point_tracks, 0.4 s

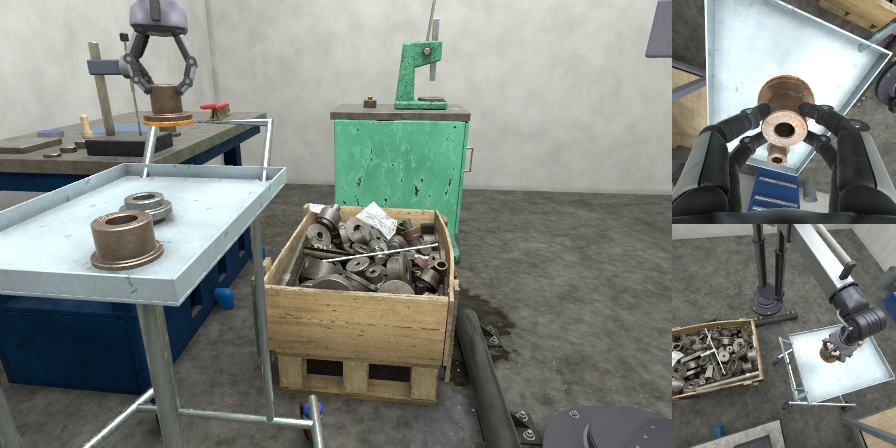R -309 -246 776, -2 97 24, 97 -4 23, 30, tips 19 -22 146, 18 24 146, -18 27 146, -18 -26 146. Camera 868, -1 -93 -36
0: (158.2, 14.2, 0.747)
1: (148.5, 86.0, 0.770)
2: (178.0, 87.0, 0.782)
3: (0.019, -0.022, 0.146)
4: (0.018, 0.024, 0.146)
5: (-0.018, 0.027, 0.146)
6: (-0.018, -0.026, 0.146)

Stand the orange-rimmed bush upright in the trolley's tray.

0: (161.2, 41.9, 0.763)
1: (156.1, 111.6, 0.787)
2: (176.4, 112.0, 0.796)
3: (0.017, -0.001, 0.137)
4: (0.022, -0.011, 0.129)
5: (-0.013, -0.010, 0.130)
6: (-0.014, 0.011, 0.128)
